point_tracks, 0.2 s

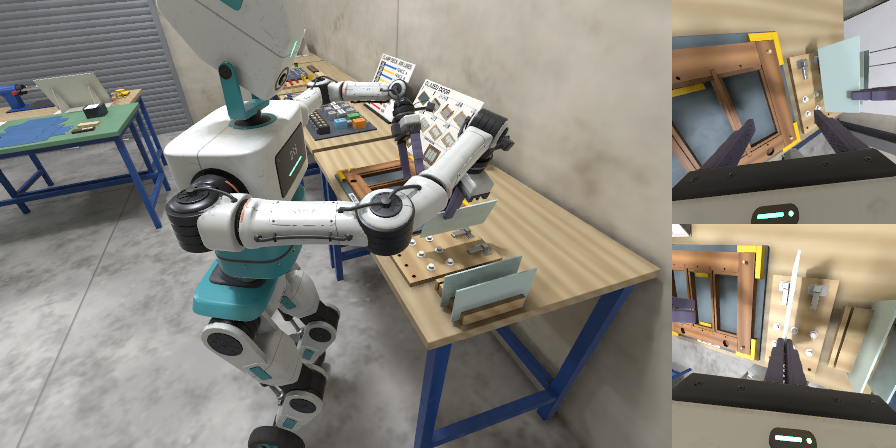R 283 -29 851, -2 60 80, 28 77 -57, 3. L 242 -159 1052, 16 99 2, 10 0 -99, 110. Base. Camera 629, -7 -81 -58
0: (461.9, 178.3, 0.755)
1: (444.4, 208.2, 0.857)
2: (448.7, 215.1, 0.844)
10: (406.3, 134.3, 1.050)
11: (419.4, 169.0, 0.988)
12: (405.6, 175.1, 1.117)
base: (0.000, 0.000, 0.000)

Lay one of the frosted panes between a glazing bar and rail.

0: (451.2, 173.2, 0.798)
1: (432.9, 195.6, 0.909)
2: (435.9, 201.8, 0.901)
10: (406.5, 137.4, 1.054)
11: (424.5, 167.2, 0.977)
12: (408.8, 179.4, 1.105)
